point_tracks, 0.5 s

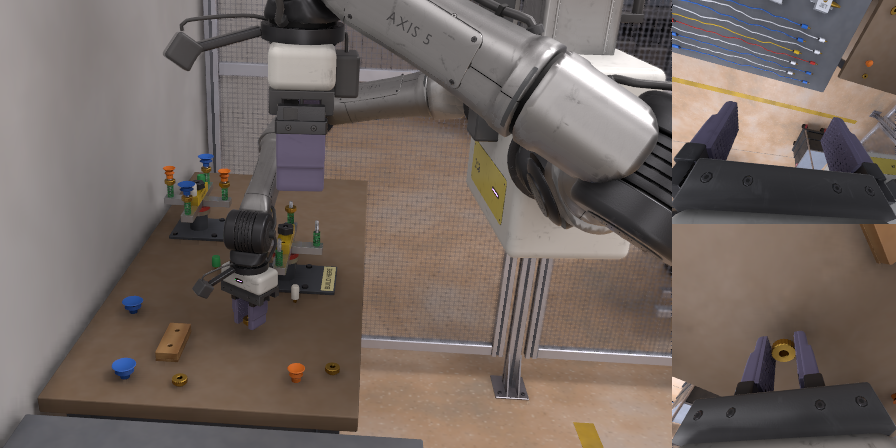R -159 172 1340, -4 92 40, -81 -26 53, 25. L -32 -60 648, -4 92 40, -4 -40 92, 94. Base. Camera 1592, 4 -92 -40
0: (248.3, 257.6, 1.293)
1: (258.2, 319.9, 1.328)
2: (240.2, 311.9, 1.352)
10: (302.1, 17.0, 0.600)
11: (300.2, 136.7, 0.700)
12: (299.2, 177.2, 0.596)
base: (0.000, 0.000, 0.000)

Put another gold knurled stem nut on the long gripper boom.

0: (263.8, 192.3, 1.314)
1: (269.5, 252.1, 1.362)
2: (258.6, 252.0, 1.361)
10: (302.0, 17.1, 0.600)
11: (300.1, 136.8, 0.700)
12: (299.2, 177.3, 0.596)
